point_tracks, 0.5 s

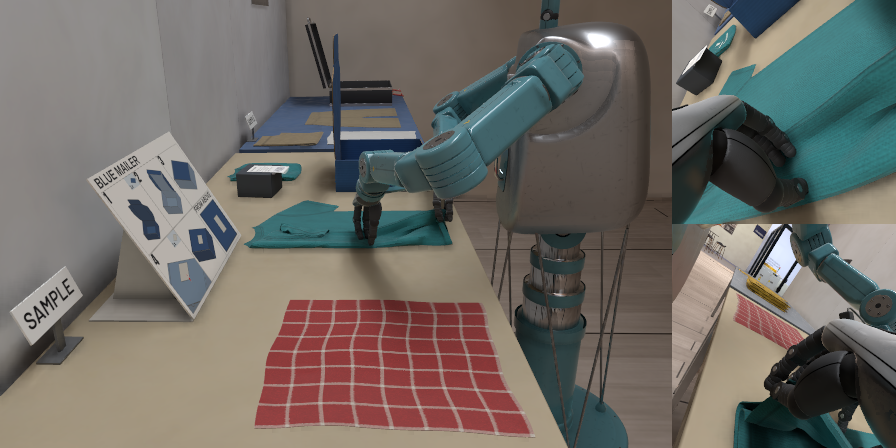R 258 -17 1336, 0 99 -14, -39 -13 -91, 0, tips 16 49 121, 25 51 124, 4 54 124. L 75 30 1348, 3 94 33, 30 31 -90, 25, tips 15 -27 124, 21 -67 125, 4 -67 125. Base. Camera 503, -2 -94 -34
0: (443.7, 165.6, 1.353)
1: (446.0, 216.2, 1.345)
2: (444.2, 215.0, 1.327)
3: (0.016, 0.049, 0.121)
4: (0.025, 0.051, 0.124)
5: (0.004, 0.054, 0.124)
10: (366.6, 186.8, 1.308)
11: (370.4, 239.0, 1.328)
12: (363.7, 232.7, 1.368)
13: (0.015, -0.027, 0.124)
14: (0.021, -0.067, 0.125)
15: (0.004, -0.067, 0.125)
base: (0.000, 0.000, 0.000)

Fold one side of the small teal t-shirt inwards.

0: (444.7, 160.7, 1.335)
1: (446.6, 212.1, 1.330)
2: (444.7, 211.0, 1.312)
3: (0.019, 0.066, 0.111)
4: (0.019, 0.036, 0.117)
5: (0.004, 0.046, 0.120)
10: (366.5, 187.2, 1.309)
11: (370.4, 239.4, 1.328)
12: (363.6, 233.1, 1.369)
15: (0.004, -0.066, 0.125)
